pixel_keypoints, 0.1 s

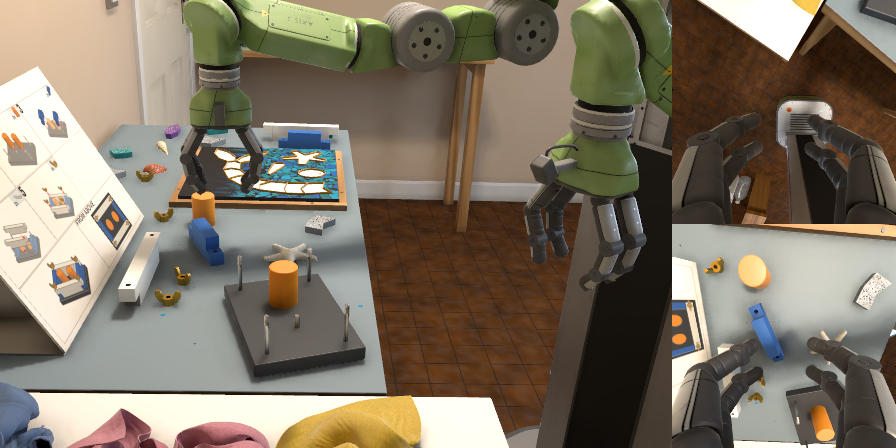R -176 -67 1084, -3 92 40, 99 -2 12, 52, tips 19 -34 147, 18 34 147, -18 34 146, -18 -34 146. L 268 42 777, -3 91 41, -53 -36 77, 51, tips 18 34 147, 18 -34 147, -18 -34 147, -18 34 147. Base. Camera 500, 3 -91 -40

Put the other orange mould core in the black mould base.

R371314551350421551396422547t500500500i500500499m500500500r500500500 L755403501709535503762575498t500500500i500500500m500500500r500500500 B500500500
